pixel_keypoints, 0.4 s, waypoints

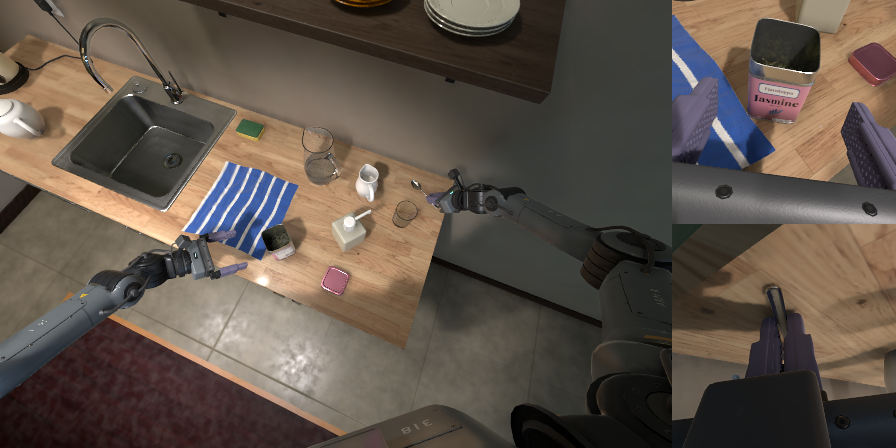R 348 -93 960, -37 -12 92, -77 60 -23, 7. L -284 74 755, 80 -19 58, 43 84 -33, 94. Base. Camera 880, 0 -36 -93

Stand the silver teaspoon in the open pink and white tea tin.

R625455463598452466595455469 L354554501407563500395512500 B500500500
